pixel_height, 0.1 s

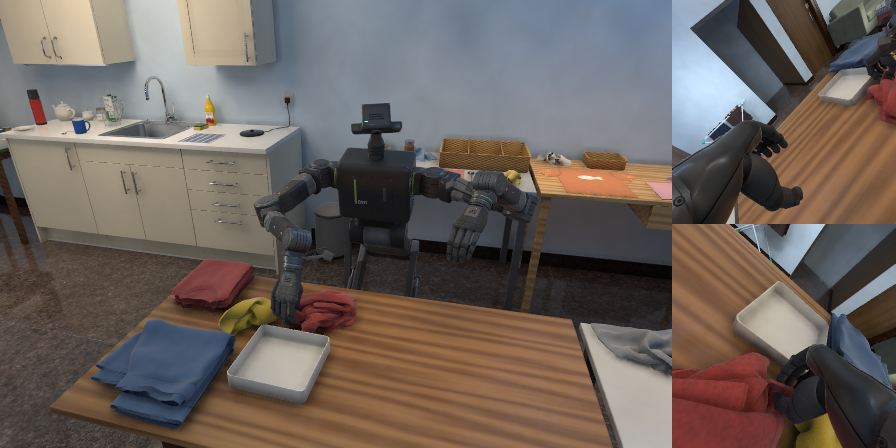R -138 793 1072, 2 100 8, -29 8 -95, 16, tips 16 34 123, 21 64 125, 4 66 125, -13 63 122, -28 65 109. L 321 591 1064, -15 97 -21, 57 26 78, 60, tips 15 -10 124, 21 -85 126, 4 -85 125, -13 -85 122, -28 -87 109. Base. Camera 843, -1 42 91, 100 2 0

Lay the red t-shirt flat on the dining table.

R293314050500500500498t500499500i500499500m500499500r500500500l500499500 L457253252500500500499t500500500i500500500m500500500r500500500l500499499 B500500500
